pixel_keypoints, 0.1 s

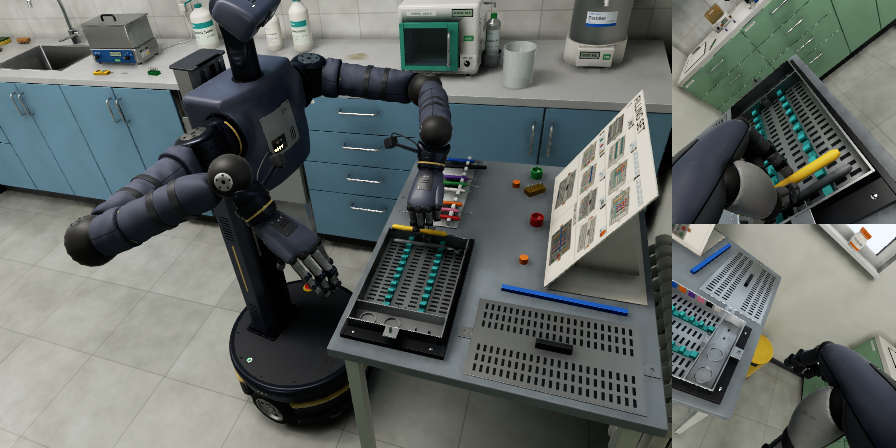R -52 89 915, 13 78 61, 85 23 -47, 96, tips 15 -12 123, 21 106 124, 4 106 125, -13 107 122, -28 104 102. L 193 8 1182, 11 79 60, 37 -60 71, 0, tips 15 -35 124, 16 -56 126, 7 -44 65, -10 -42 59, -21 -41 53. Base. Camera 1707, -13 -78 -61

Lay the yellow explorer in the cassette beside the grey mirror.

R459494500 L578453497581513497579521497t500493498i501508498m500500501r500500501l501501500
